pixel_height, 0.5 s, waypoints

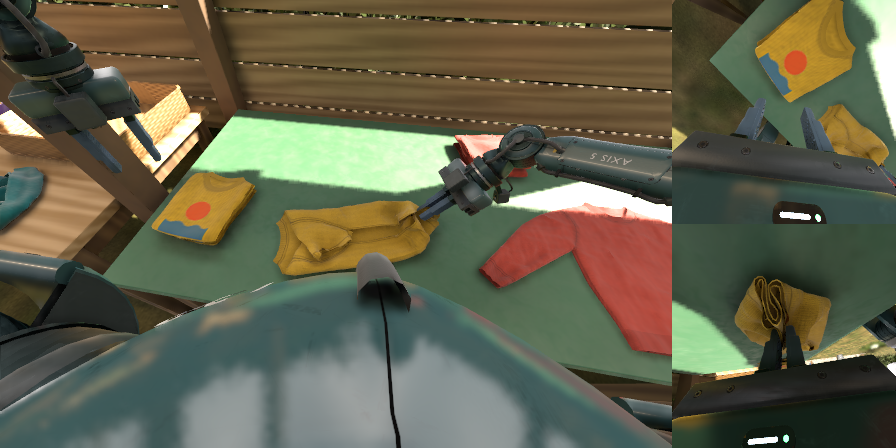R 207 409 327, -61 79 -8, 13 0 -99, 8. L -344 245 314, 0 100 -1, 86 1 52, 50. Base. Head 9 54. Camera 476, 0 81 58, 100 0 0

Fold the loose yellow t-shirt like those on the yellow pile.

R415205097502500487499 L134158230 B500500500 E500499
